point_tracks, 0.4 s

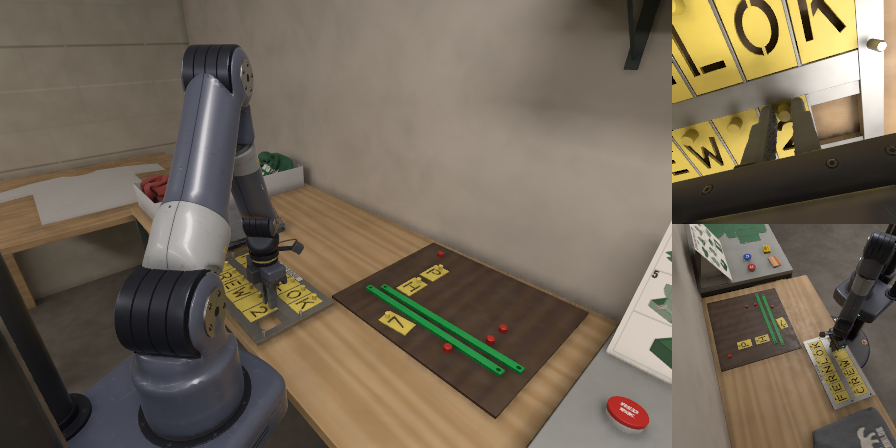R -168 195 948, 2 90 44, 65 33 -69, 17. Base. Camera 625, -1 -89 -45
0: (264.1, 259.7, 0.895)
1: (265.1, 296.6, 0.961)
2: (272.7, 303.5, 0.935)
base: (0.000, 0.000, 0.000)

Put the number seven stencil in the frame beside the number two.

0: (264.3, 257.9, 0.893)
1: (263.8, 293.7, 0.964)
2: (274.6, 303.3, 0.928)
